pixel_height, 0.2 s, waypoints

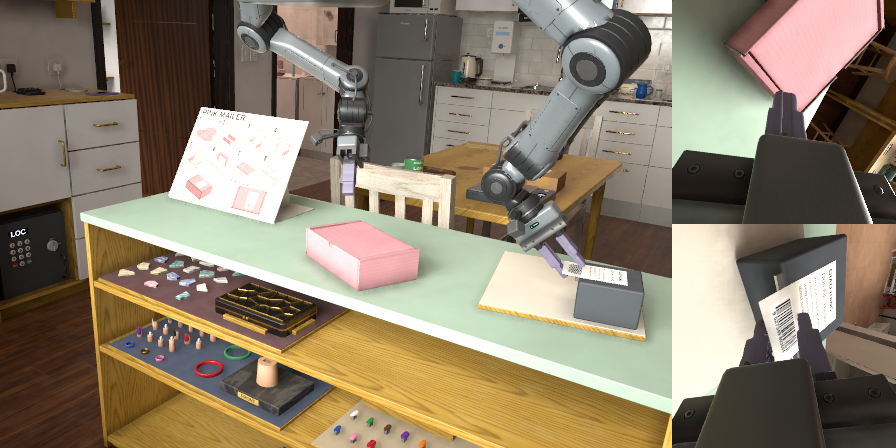R 471 414 1099, 65 71 -27, 65 -70 -28, 27. L 45 363 1424, -2 83 -55, -25 -54 -80, 0. Base. Camera 509, 1 30 95, 100 -4 0

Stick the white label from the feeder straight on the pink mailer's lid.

R574258109500500500499 L348189146 B500500500
